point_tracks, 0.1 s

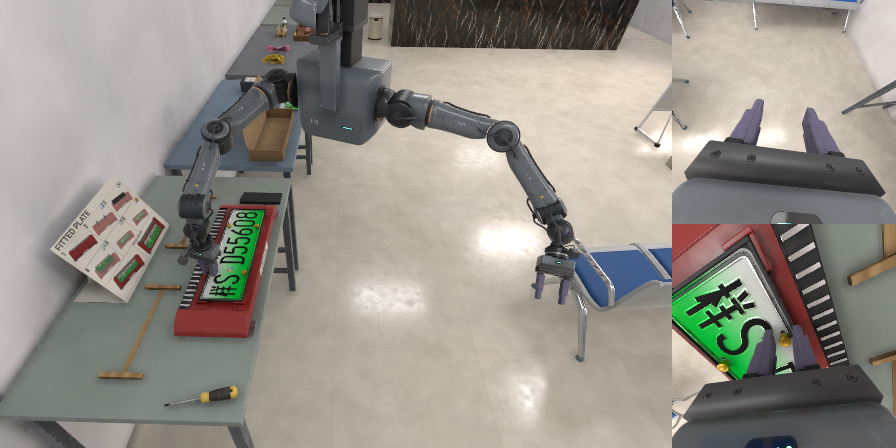R -443 165 1340, -1 76 65, -95 -20 22, 26. L 652 225 1157, -25 95 -17, -95 -21 23, 56. Base. Camera 1100, 1 -76 -66
0: (201.9, 245.2, 1.261)
1: (215.1, 271.1, 1.335)
2: (203.7, 268.2, 1.345)
10: (555.0, 258.6, 1.177)
11: (535.6, 293.6, 1.166)
12: (562.4, 299.9, 1.149)
base: (0.000, 0.000, 0.000)

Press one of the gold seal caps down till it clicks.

0: (201.8, 242.9, 1.259)
1: (211.8, 268.3, 1.335)
2: (206.9, 266.8, 1.340)
10: (555.0, 258.6, 1.177)
11: (535.5, 293.6, 1.166)
12: (562.4, 299.9, 1.149)
